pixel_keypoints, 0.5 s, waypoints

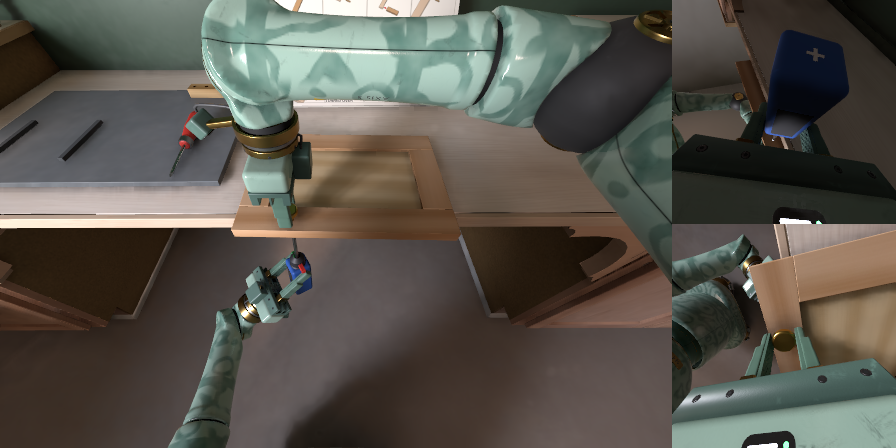R -76 -21 388, -1 60 80, 0 -80 60, 31. L -77 88 527, 73 -66 -18, -50 -69 52, 42. Base. Head 0 53. Camera 1101, 0 -60 -80

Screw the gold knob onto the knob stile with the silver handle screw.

R436386517450489538452475490 L424611496457544488468573499 B500500500
